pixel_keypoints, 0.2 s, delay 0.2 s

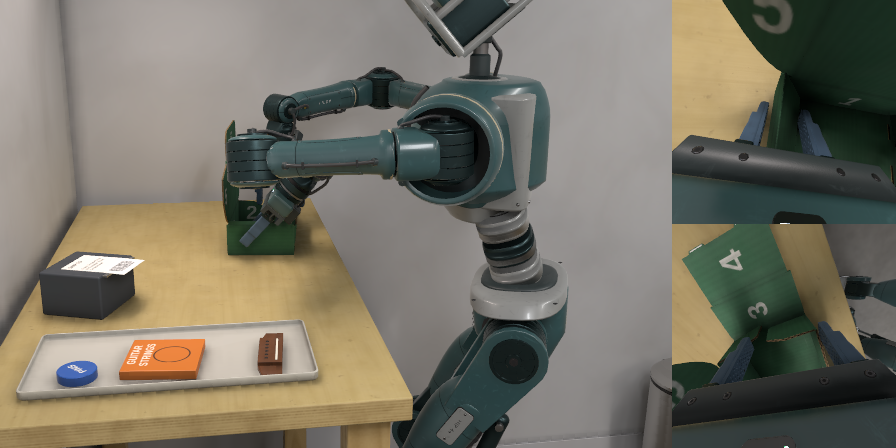R -126 -55 1824, -2 95 30, 99 6 -13, 87. L -179 24 1637, -67 70 25, 2 -31 95, 40. Base. Camera 512, 0 -96 -27

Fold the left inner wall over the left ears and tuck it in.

R443391502421466502469469501 L452457501413514493411523500 B500500500
